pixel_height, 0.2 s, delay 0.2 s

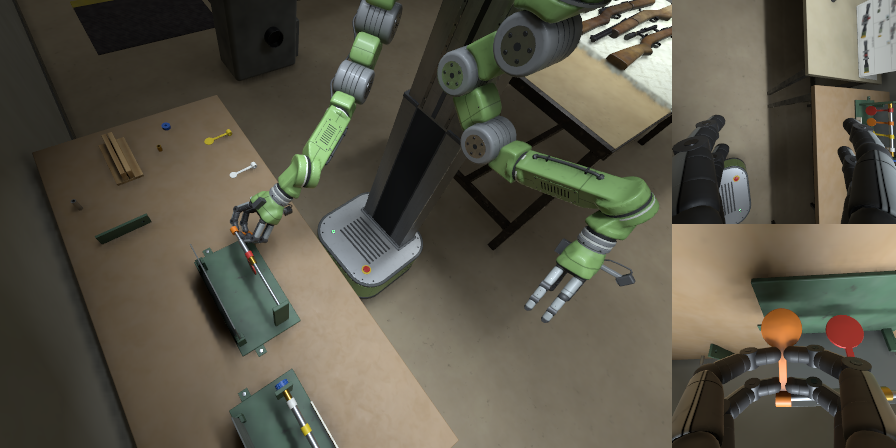R -158 853 448, -65 63 -42, 54 -1 -84, 2, tips 18 -10 130, 18 8 130, -18 8 130, -18 -11 130. L 559 687 241, -17 86 -48, -79 -41 -46, 126, tips 18 74 147, 18 -74 147, -18 -74 147, -18 74 147. Base. Camera 948, 10 86 50, 99 -12 0

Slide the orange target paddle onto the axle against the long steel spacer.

R242238095500500500502t500499500i500501500m500502500r500500500 L549300260 B500500500
